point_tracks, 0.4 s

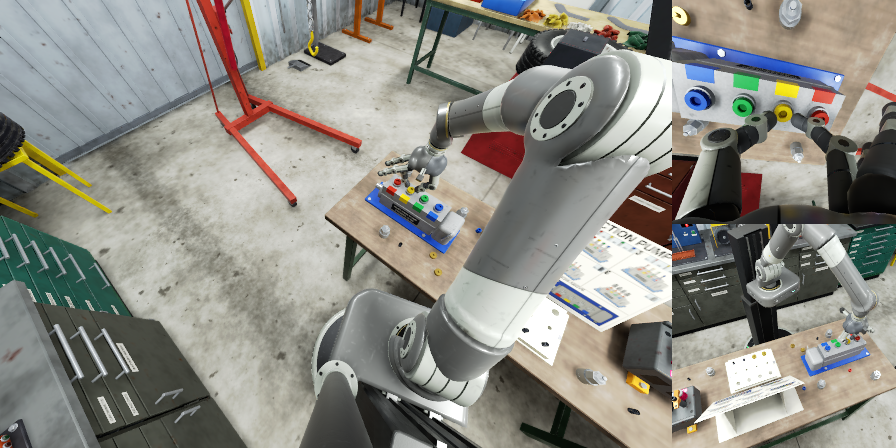R 286 -143 828, -6 45 89, -84 -50 20, 18, tips 0 -22 176, 30 124 157, 0 20 178, -30 123 158. Base. Camera 819, 0 -49 -87
0: (426.0, 161.6, 0.721)
1: (417.1, 186.6, 0.824)
2: (407.7, 181.8, 0.832)
3: (0.000, -0.022, 0.176)
4: (0.030, 0.124, 0.157)
5: (0.000, 0.020, 0.178)
6: (-0.030, 0.123, 0.158)
base: (0.000, 0.000, 0.000)

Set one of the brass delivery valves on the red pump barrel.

0: (429.2, 160.1, 0.697)
1: (422.1, 186.7, 0.799)
2: (408.5, 180.1, 0.810)
3: (0.000, -0.032, 0.176)
5: (0.000, 0.030, 0.178)
6: (-0.030, 0.125, 0.157)
